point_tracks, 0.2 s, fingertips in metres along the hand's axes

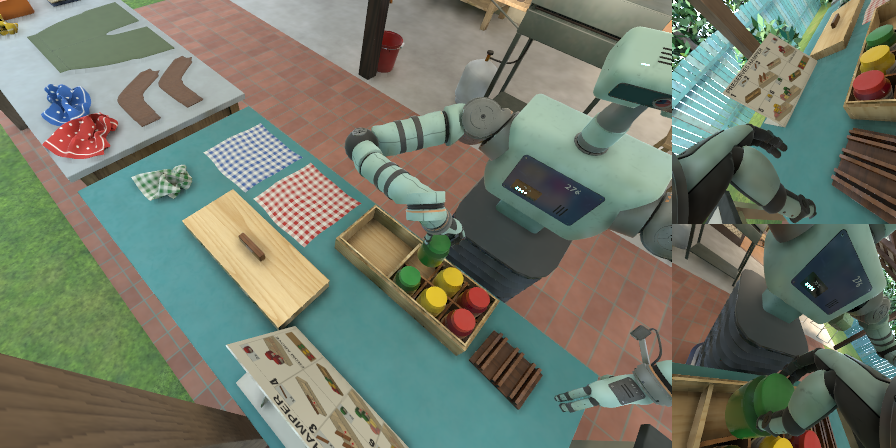R 264 42 803, -6 55 83, 99 -7 12, 48, tips 13 8 105, 19 68 105, 3 70 105. L 482 341 629, -7 55 83, 95 -23 23, 66, tips 13 0 104, 18 -78 105, 4 -78 105. Base. Camera 1646, 7 -55 -83
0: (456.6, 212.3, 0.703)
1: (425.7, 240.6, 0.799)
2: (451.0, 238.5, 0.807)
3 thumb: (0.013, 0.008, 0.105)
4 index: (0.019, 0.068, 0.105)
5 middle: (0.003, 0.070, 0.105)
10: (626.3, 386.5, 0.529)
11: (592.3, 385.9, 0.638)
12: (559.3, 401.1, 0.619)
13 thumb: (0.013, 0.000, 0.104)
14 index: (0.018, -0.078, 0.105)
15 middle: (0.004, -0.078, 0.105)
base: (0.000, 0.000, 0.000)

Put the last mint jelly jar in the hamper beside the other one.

0: (455.4, 212.5, 0.714)
1: (428.0, 240.5, 0.810)
2: (447.1, 238.0, 0.818)
3 thumb: (0.016, 0.048, 0.093)
4 index: (0.017, 0.042, 0.098)
5 middle: (0.004, 0.055, 0.101)
10: (626.4, 386.6, 0.529)
11: (592.4, 386.0, 0.638)
12: (559.4, 401.1, 0.619)
